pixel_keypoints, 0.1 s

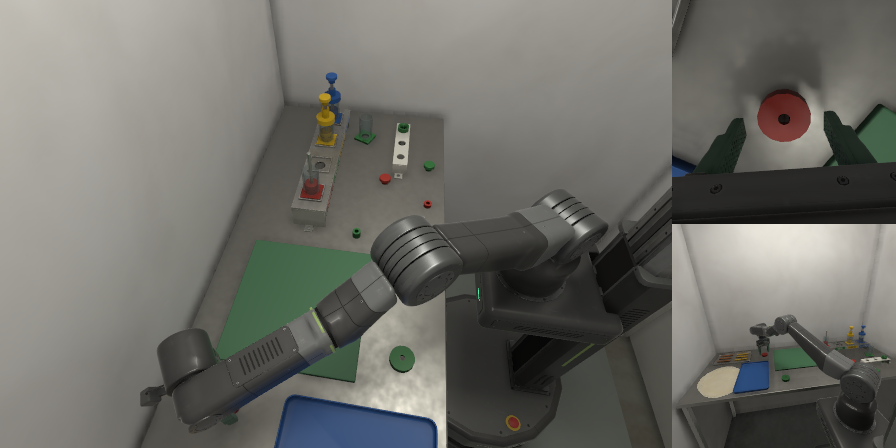R -218 342 742, 2 62 79, -45 -70 56, 74. Base. Camera 824, -2 -62 -78

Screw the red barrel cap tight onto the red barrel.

R375736521398796519384729518 B500500500
